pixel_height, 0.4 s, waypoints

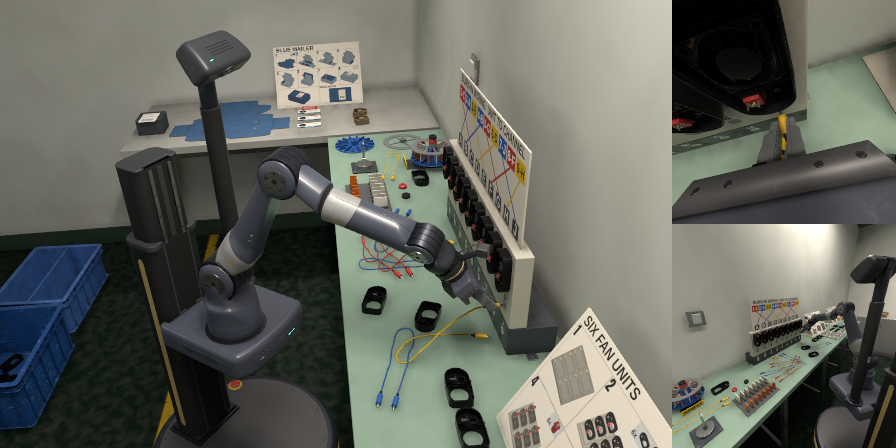R 288 835 1077, 66 75 3, 5 0 -100, 10. Base. Camera 956, -3 49 87, 100 6 0

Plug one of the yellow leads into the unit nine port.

R495301121500500500490 B500500500
